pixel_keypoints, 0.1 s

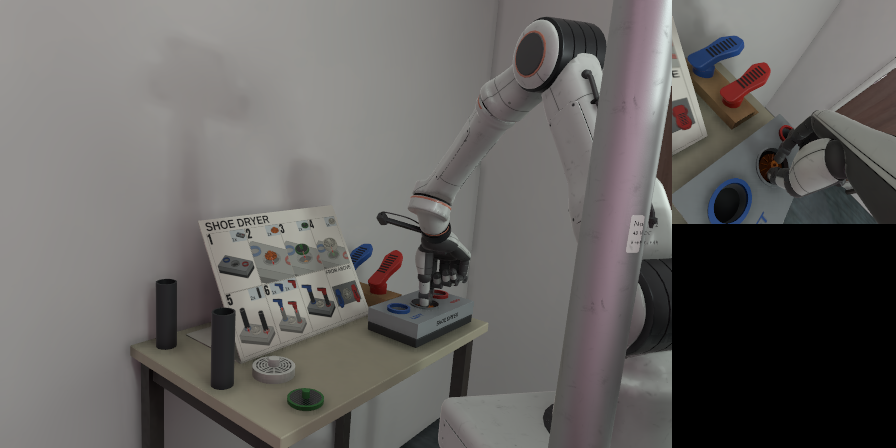R 227 182 1277, -5 98 18, 46 -14 88, 0, tips 30 51 177, 31 83 177, 8 62 106, -14 57 94, -30 54 88. Camera 481, 6 -98 -19

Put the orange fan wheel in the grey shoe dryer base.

R597543501590617498594612503t501505499i500496499m500500500r500500500l501500500
